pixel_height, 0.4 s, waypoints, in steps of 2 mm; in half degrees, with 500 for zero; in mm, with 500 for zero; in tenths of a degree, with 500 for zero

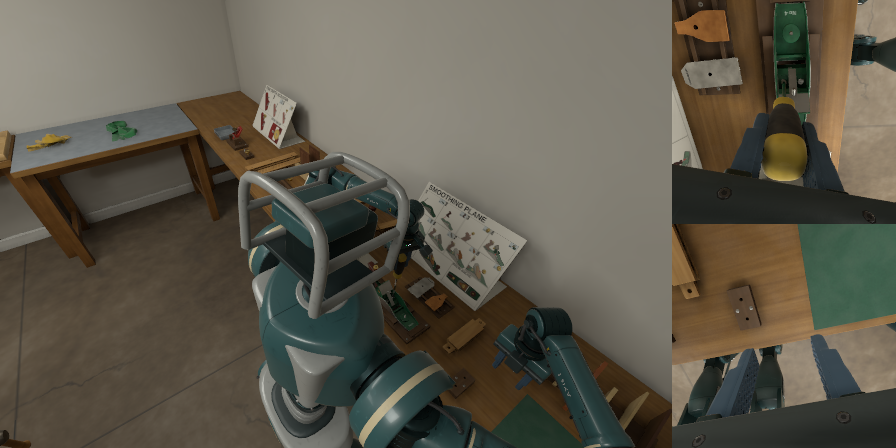R 409 758 354, -1 100 1, 57 1 -82, 50. L 206 766 708, -1 100 1, -95 -1 -33, 29. Base. Camera 1826, 0 65 76, 100 0 0

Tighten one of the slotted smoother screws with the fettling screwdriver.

R508372534 L399263530499610500472 B500500500
